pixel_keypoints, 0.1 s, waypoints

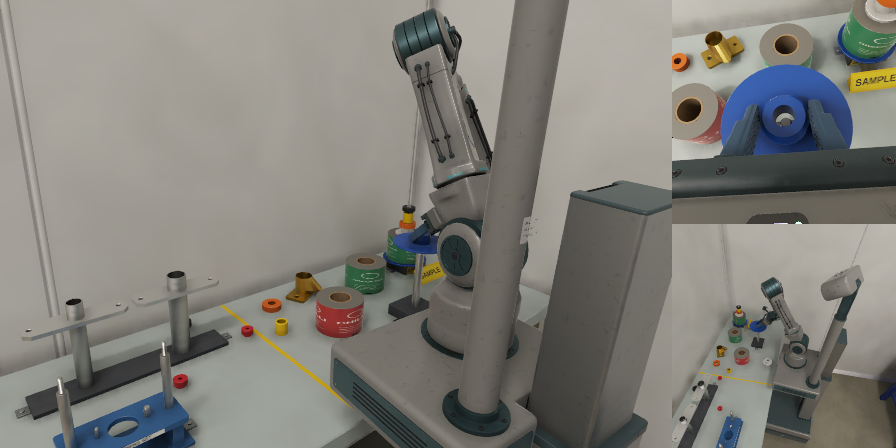R 216 27 1244, -47 45 76, 79 -17 59, 48. Base. Camera 654, 4 -94 -33

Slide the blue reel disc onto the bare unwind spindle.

R615489505577525508590520500 B501500501
